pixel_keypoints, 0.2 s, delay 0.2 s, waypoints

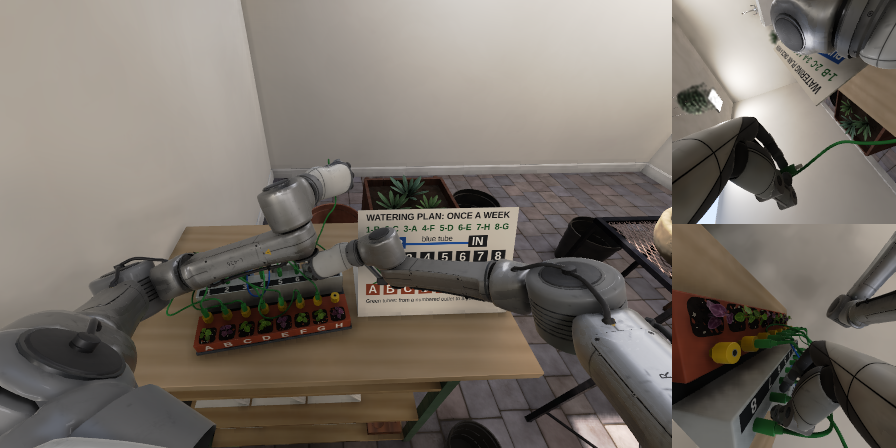R -62 119 769, -42 9 90, -86 29 -43, 11, tips 15 32 134, 17 70 135, 7 48 76, -11 44 69. L -16 -122 678, -17 -40 90, -97 20 -10, 0, tips 18 -39 122, 19 -61 123, 7 -49 67, -11 -47 60. Base. Head 24 42. Camera 714, 0 -74 -67

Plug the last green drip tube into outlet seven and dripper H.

R504567469491560476479567470t499496500i500502500m500499504r500499502 L502449499489429498497427499t503488495i502511495m500501500r500500500 B500500500 E500500
